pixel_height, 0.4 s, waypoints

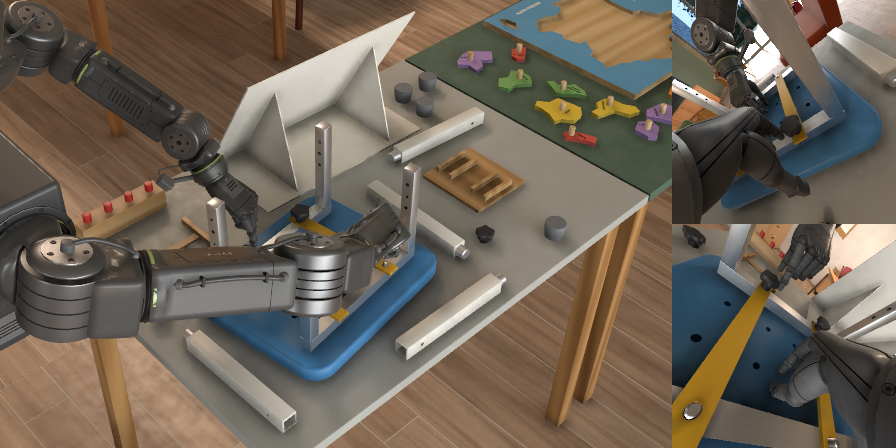R 11 1161 1181, 0 100 1, -60 -1 80, 6, tips 13 26 103, 13 53 105, 5 36 62, -8 34 55, -18 33 50. L -164 1122 1245, -1 100 0, -88 -1 48, 45, tips 12 2 105, 10 -74 106, 6 -37 62, -9 -34 55, -18 -32 50. Base. Camera 1203, 1 66 75, 100 -1 0

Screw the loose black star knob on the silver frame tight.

R336283033499500500507t499493502i501500501m500500500r500500500l500500500 L240244085500500500504t500500500i502492499m500500500r500500500l500500499 B500500500
